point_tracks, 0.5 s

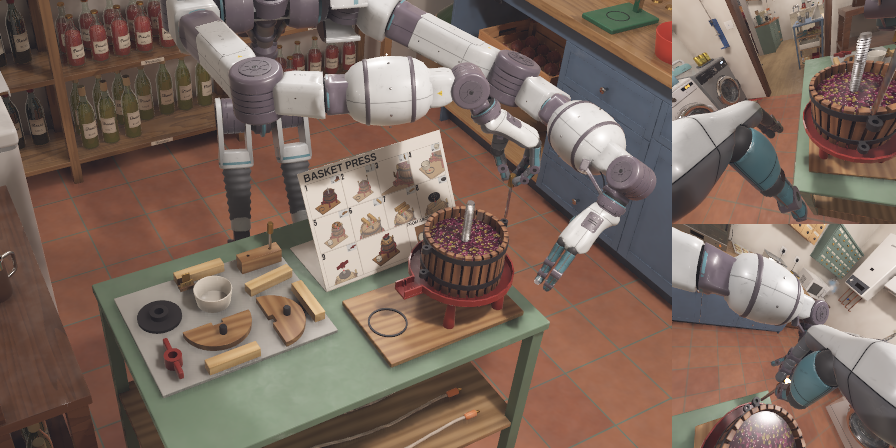R 396 -113 1923, 1 80 60, 98 11 -16, 3, tips 22 45 153, 30 67 154, 5 69 155. L 503 88 1951, -23 64 74, 58 -51 63, 119, tips 21 14 152, 30 -130 154, 6 -130 154. Base. Camera 1449, 3 -78 -62
0: (517.7, 126.6, 1.851)
1: (506.2, 172.3, 1.925)
2: (516.5, 173.4, 1.922)
3: (0.022, 0.045, 0.153)
4: (0.030, 0.067, 0.154)
5: (0.005, 0.069, 0.155)
10: (579.3, 228.5, 1.863)
11: (568.5, 245.6, 1.995)
12: (542.8, 278.7, 1.908)
13: (0.021, 0.014, 0.152)
14: (0.030, -0.130, 0.154)
15: (0.006, -0.130, 0.154)
base: (0.000, 0.000, 0.000)

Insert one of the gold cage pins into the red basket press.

0: (516.8, 129.7, 1.863)
1: (506.1, 175.1, 1.937)
2: (515.1, 176.0, 1.934)
3: (0.023, 0.060, 0.148)
4: (0.029, 0.058, 0.151)
5: (0.006, 0.062, 0.152)
10: (579.4, 228.6, 1.863)
11: (568.7, 245.7, 1.995)
12: (543.0, 278.8, 1.908)
